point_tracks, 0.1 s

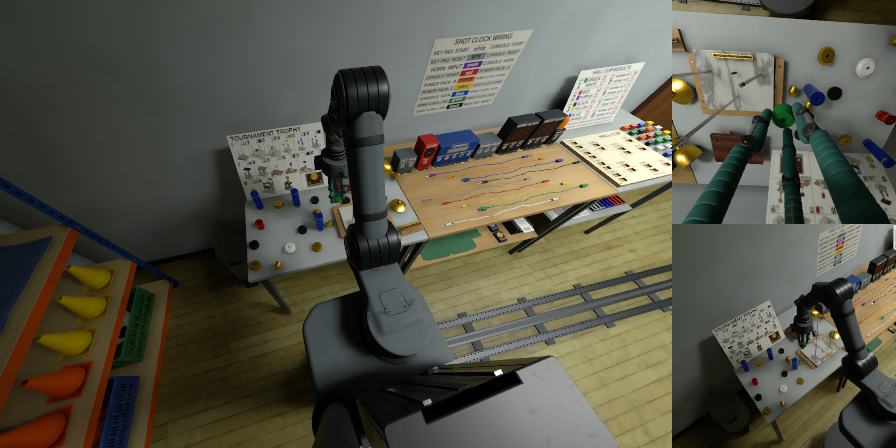R -1 -111 868, -1 55 84, -50 72 -48, 38. Base. Head -17 56. Camera 1615, 0 -56 -83
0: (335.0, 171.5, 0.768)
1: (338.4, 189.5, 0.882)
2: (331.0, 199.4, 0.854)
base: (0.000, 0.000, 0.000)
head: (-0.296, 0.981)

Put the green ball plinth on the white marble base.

0: (350.2, 167.6, 0.749)
1: (353.0, 187.6, 0.861)
2: (343.8, 195.9, 0.838)
